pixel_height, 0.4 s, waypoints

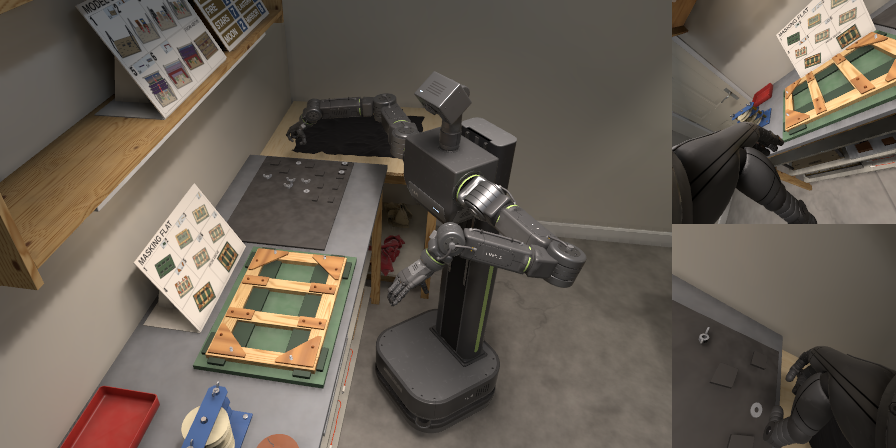R -206 1122 2088, 0 100 -1, -83 1 56, 21, tips 14 16 91, 14 63 91, 5 37 62, -8 34 55, -18 33 50. L 161 1016 1037, 0 100 0, 97 0 23, 81, tips 13 10 103, 18 -89 104, 3 -90 105, -11 -90 102, -24 -88 86. Base. Camera 1243, -2 60 80, 100 3 0

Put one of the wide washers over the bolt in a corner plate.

R297155048501545500501t500500499i500500500m500500500r500500499l500500499 L407293227 B500500500
